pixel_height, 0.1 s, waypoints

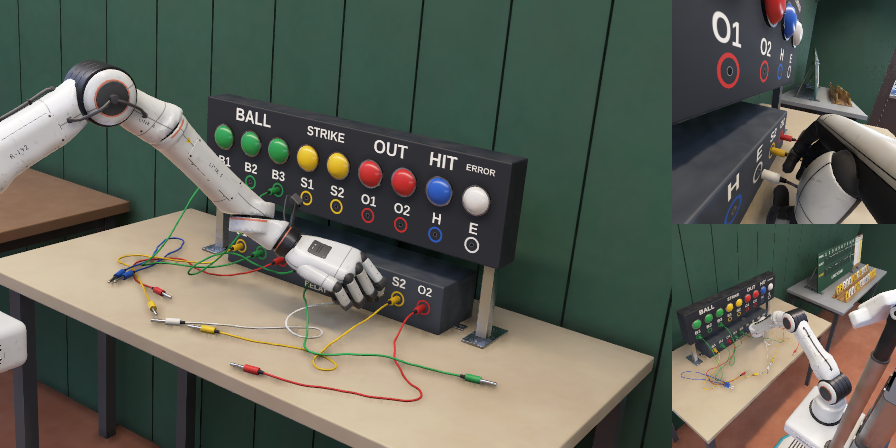R 108 717 1738, 48 83 27, 77 -26 -58, 9, tips 25 45 155, 25 89 157, 9 61 105, -14 57 94, -30 56 85. Base. Camera 755, 2 30 95, 100 -7 0

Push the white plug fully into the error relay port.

R363300038500500500491t500506500i501492500m500500500r500500500l500500500 B500500500
